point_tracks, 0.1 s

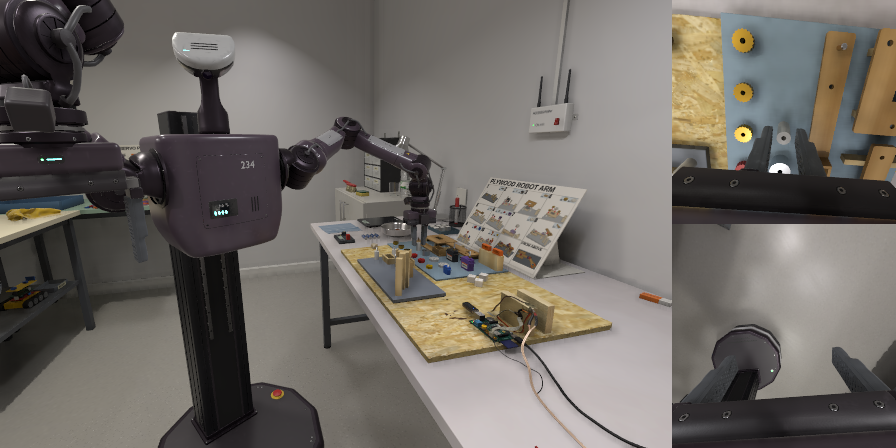R -271 41 340, 3 97 23, -73 18 -66, 110. L 309 67 1229, 3 97 23, 97 -8 21, 26. Base. Camera 410, -3 -97 -23
0: (46.0, 143.7, 0.312)
1: (143.1, 248.6, 0.382)
2: (-17.4, 281.4, 0.297)
10: (418.7, 209.5, 1.201)
11: (423.3, 240.5, 1.234)
12: (412.0, 241.6, 1.224)
base: (0.000, 0.000, 0.000)

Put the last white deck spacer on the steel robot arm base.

0: (45.7, 143.7, 0.312)
1: (142.9, 248.6, 0.382)
2: (-17.7, 281.5, 0.297)
10: (418.6, 209.5, 1.201)
11: (420.1, 240.8, 1.231)
12: (415.2, 241.2, 1.227)
